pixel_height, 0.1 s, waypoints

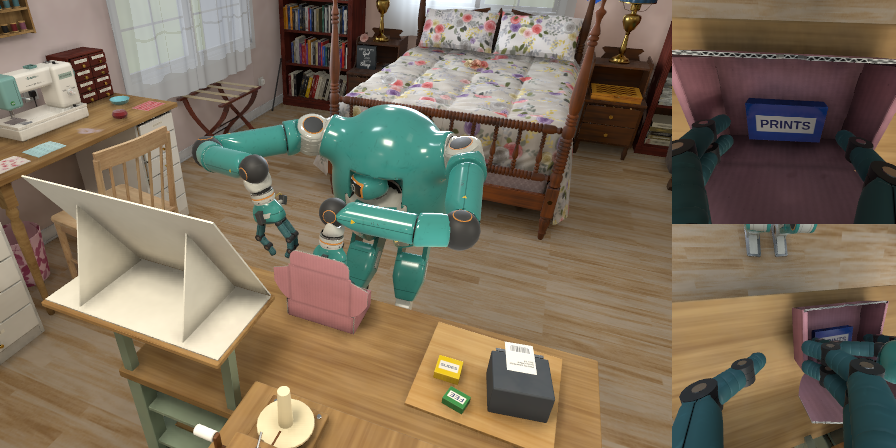R -142 746 1082, 24 96 -12, 88 -27 -40, 37, tips 0 -28 145, 12 26 147, -12 26 147. L -19 827 990, -8 98 -16, 91 0 -41, 109, tips 0 64 145, 12 -63 147, -12 -62 147. Base. Camera 884, 0 52 85, 100 -1 0

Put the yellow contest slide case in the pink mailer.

R280249138500500500501t500500500i500500500m500500500 L326289079500500499501t500500500i500501500m500500500 B500500500
